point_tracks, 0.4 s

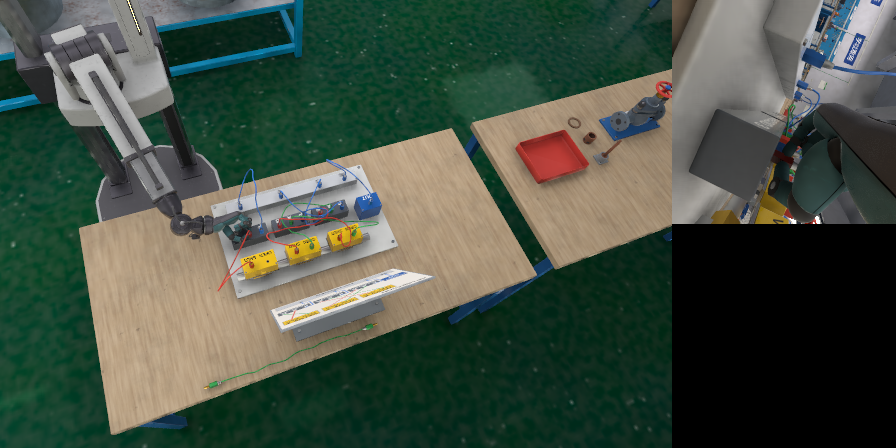R -290 39 1514, 79 59 18, 48 -77 42, 0, tips 18 36 105, 19 58 104, 7 32 70, -8 29 64, -17 31 57. Base. Camera 2276, 9 -43 -90
0: (221.0, 213.7, 1.493)
1: (248.7, 236.7, 1.510)
2: (251.9, 232.1, 1.518)
3: (0.018, 0.036, 0.105)
4: (0.019, 0.058, 0.104)
5: (0.007, 0.032, 0.070)
6: (-0.008, 0.029, 0.064)
7: (-0.017, 0.031, 0.057)
base: (0.000, 0.000, 0.000)

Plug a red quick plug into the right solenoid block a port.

0: (221.0, 213.3, 1.489)
1: (248.7, 236.4, 1.506)
2: (252.1, 231.7, 1.515)
3: (0.021, 0.052, 0.091)
4: (0.022, 0.043, 0.094)
6: (-0.008, 0.029, 0.063)
7: (-0.016, 0.031, 0.058)
